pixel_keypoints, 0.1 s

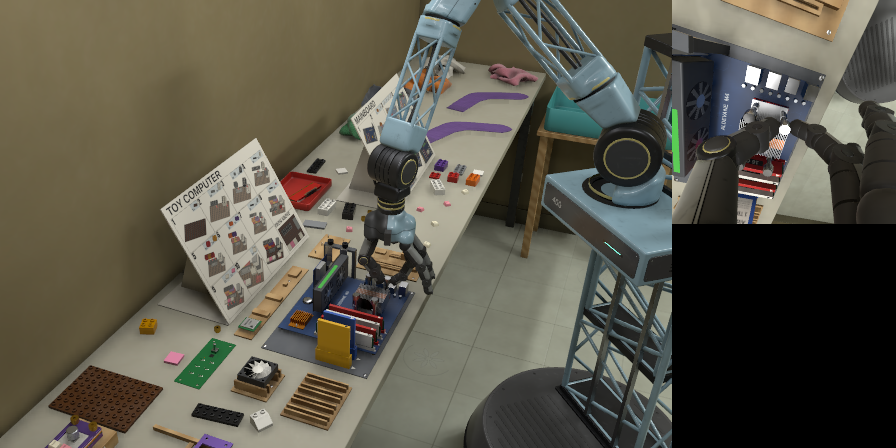R 118 119 1682, -1 87 50, 99 8 -13, 10, tips 0 -17 176, 30 98 176, 0 16 178, -30 95 175. Camera 1015, 1 -87 -50

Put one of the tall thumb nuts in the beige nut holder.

R552507499546573498555575499t500509496i500499500m500485494r500500500
